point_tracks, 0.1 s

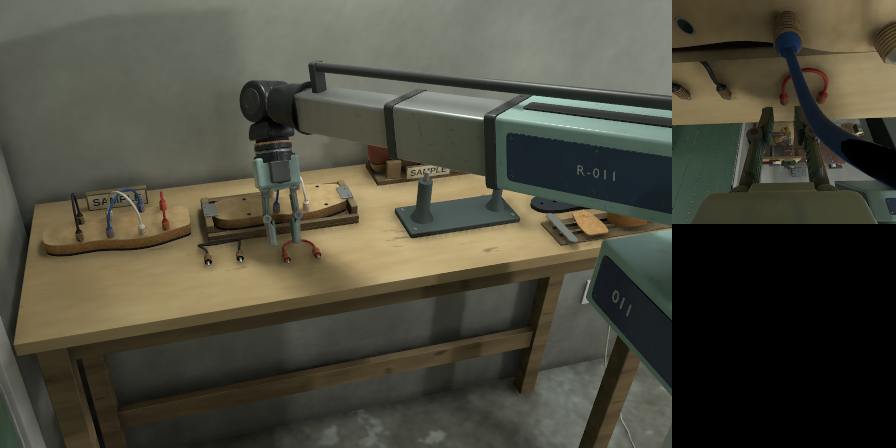R -88 20 1150, 12 99 8, 97 -13 23, 27. Camera 713, 2 -82 -57
0: (274.4, 164.5, 1.140)
1: (269.4, 236.8, 1.144)
2: (296.8, 233.1, 1.155)

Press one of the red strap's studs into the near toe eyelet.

0: (274.8, 175.8, 1.153)
1: (269.9, 247.3, 1.157)
2: (296.9, 243.5, 1.167)
